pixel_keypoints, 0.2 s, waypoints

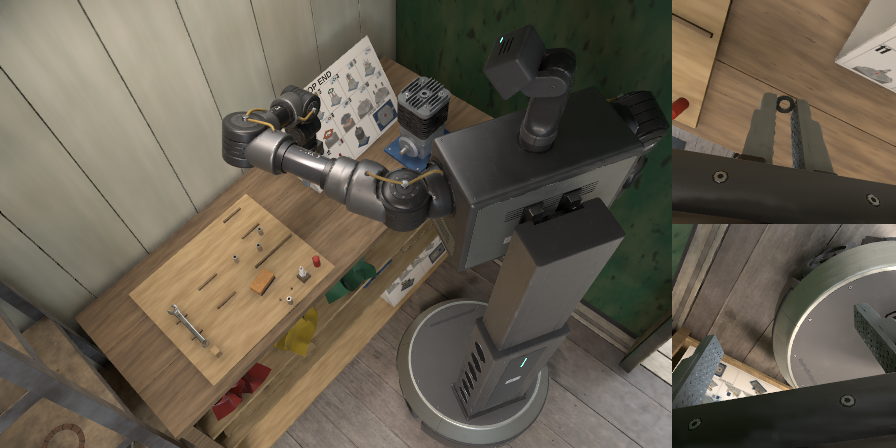R 750 170 1924, 9 52 85, 7 85 -52, 110. L -79 -129 1645, 4 60 80, 53 -69 49, 14. Base. Camera 2332, -9 -52 -85

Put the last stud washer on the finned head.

R727549500713548500723599500 L470388502476426501471435503 B500500500
